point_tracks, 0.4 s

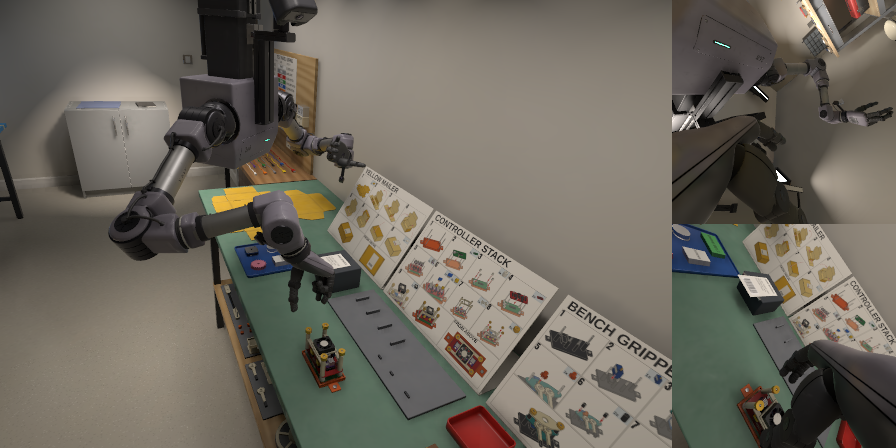R -64 179 911, -7 98 20, 68 -10 72, 69, tips 15 5 125, 24 89 126, 5 89 126, -11 40 66, -27 38 60. L 42 -213 1296, 51 24 -82, 80 22 56, 96, tips 15 12 123, 26 -105 124, 5 -106 125, -16 -106 122, -40 -102 103. Base. Camera 727, 7 -89 -44
0: (310.6, 250.5, 0.887)
1: (292.7, 304.9, 0.879)
2: (321.0, 295.7, 0.943)
3: (0.015, 0.005, 0.125)
4: (0.024, 0.089, 0.126)
5: (0.005, 0.089, 0.126)
6: (-0.011, 0.040, 0.066)
7: (-0.027, 0.038, 0.060)
10: (329.6, 155.1, 1.395)
11: (361.1, 164.1, 1.329)
12: (333.7, 153.0, 1.264)
13: (0.015, 0.012, 0.123)
14: (0.026, -0.105, 0.124)
15: (0.005, -0.106, 0.125)
16: (-0.016, -0.106, 0.122)
17: (-0.040, -0.102, 0.103)
base: (0.000, 0.000, 0.000)

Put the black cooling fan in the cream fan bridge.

0: (300.3, 238.9, 0.912)
1: (286.5, 293.3, 0.886)
2: (310.8, 285.9, 0.960)
6: (-0.012, 0.040, 0.066)
